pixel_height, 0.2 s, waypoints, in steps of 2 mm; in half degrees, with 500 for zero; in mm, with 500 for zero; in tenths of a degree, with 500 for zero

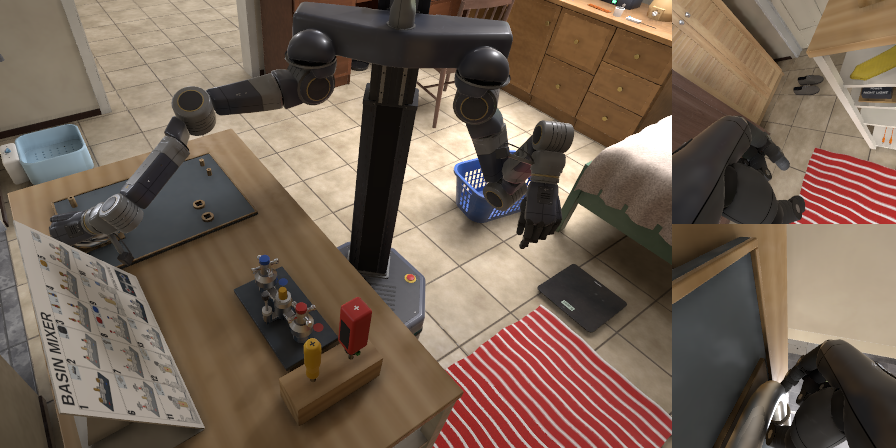R -625 825 787, -45 61 65, -82 0 -57, 20, tips 15 22 125, 15 71 126, 6 43 74, -10 40 66, -22 39 60. L 469 737 735, 0 100 0, 15 0 99, 18, tips 15 -24 125, 15 -69 125, 6 -44 74, -10 -40 66, -22 -39 59. Base. Camera 1693, 3 70 72, 100 -4 0

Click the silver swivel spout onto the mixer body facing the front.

R072233434500500500493t500506500i500495500m500500499r500500500l501500499 L521236478500500500499t500500500i500501500m500501500r500500500l500500500 B500500500
